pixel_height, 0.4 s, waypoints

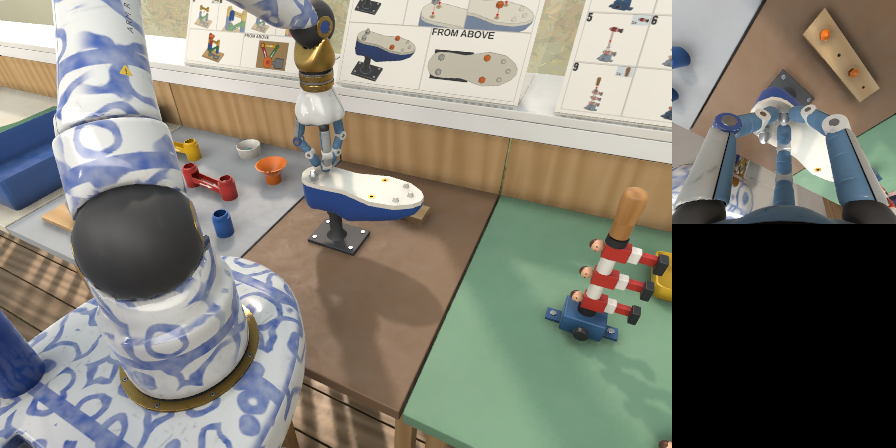R -54 420 741, -1 100 1, 95 1 -31, 15, tips 0 -15 146, 13 8 147, -13 8 147. Base. Camera 589, -4 61 79, 100 7 0

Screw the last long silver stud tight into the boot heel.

R323160169501408499507t500497500i503502500m497502500
